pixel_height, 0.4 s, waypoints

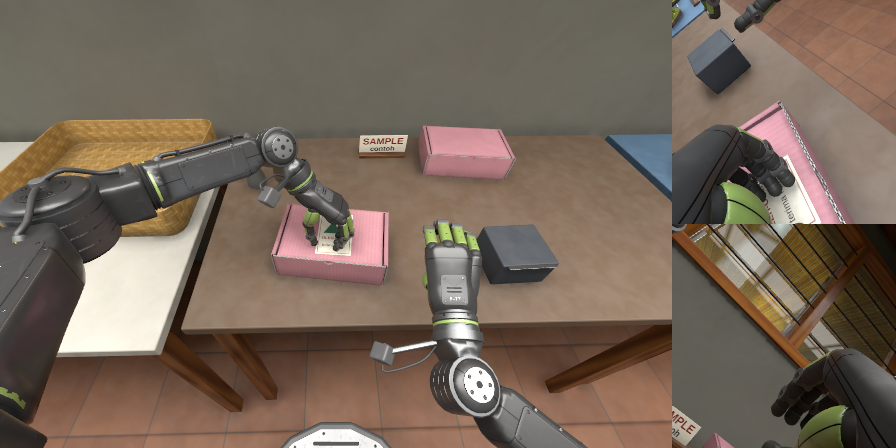R 163 408 317, 12 43 90, -6 -90 44, 21, tips 15 29 124, 21 65 125, 4 65 125, -13 65 122, -28 67 109. L -22 497 385, -9 99 -10, -99 -8 13, 32, tips 15 -24 124, 21 -70 125, 4 -70 125, -13 -71 122, -27 -73 109. Base. Head 0 49. Camera 592, 0 75 66, 100 0 0

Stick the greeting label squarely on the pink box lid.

R430241183500500500501t500500500i500501500m500500500r500500500l500500500 L325244084500500500499t500500500i500500500m499499501r501500500l500499500 B500500500
